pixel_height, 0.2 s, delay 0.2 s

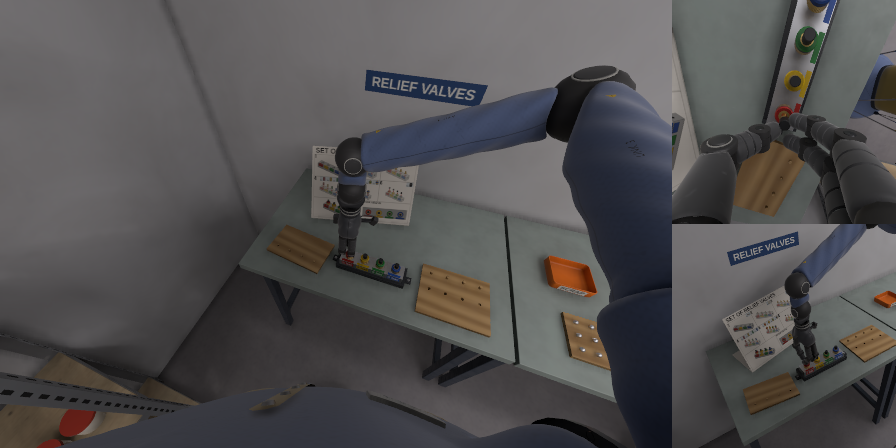R 39 709 491, 0 100 1, -14 1 -99, 5, tips 0 -15 176, 15 15 178, -15 9 177. Base. Camera 820, 0 77 64, 100 0 0

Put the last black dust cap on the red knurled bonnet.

R347245109500500500496t500502499i500496499m500501500 B500500500
